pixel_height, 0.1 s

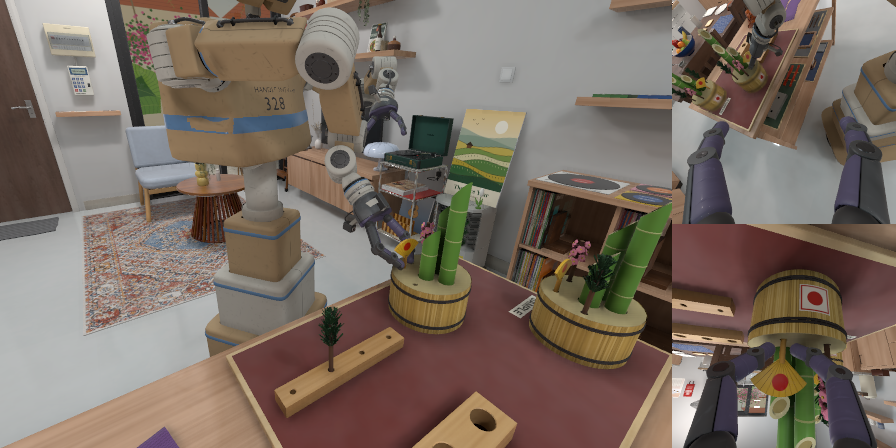R 138 308 557, 53 67 -53, 69 3 72, 17, tips 0 -18 146, 0 15 147. L 133 134 978, -14 65 -75, -83 33 45, 126, tips 0 75 146, 0 -74 147. Base. Camera 421, 1 39 92, 100 -2 0

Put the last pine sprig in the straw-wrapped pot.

R403258113500500500515t500494500i500509500 L379137287
